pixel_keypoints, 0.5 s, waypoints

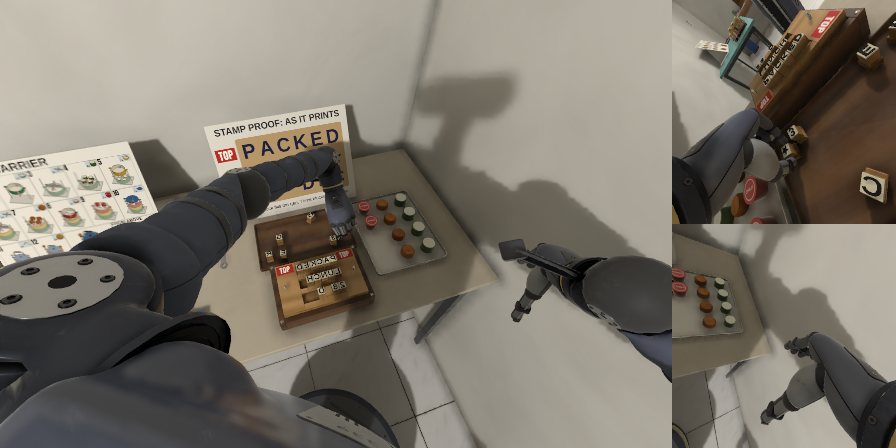R 328 109 481, 0 61 79, 49 -69 53, 96, tips 15 -12 123, 21 106 124, 4 106 125, -13 107 122, -28 104 102. L 11 22 838, 17 57 80, -19 -78 60, 12, tips 15 -28 124, 15 -66 126, 6 -44 74, -10 -40 66, -22 -39 59. Base. Head 29 52. Camera 708, 0 -61 -79

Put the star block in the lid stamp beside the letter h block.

R729536500 L495473502502506497504513506t500493500i501511500m500500500r500500500l500500500 B500500500
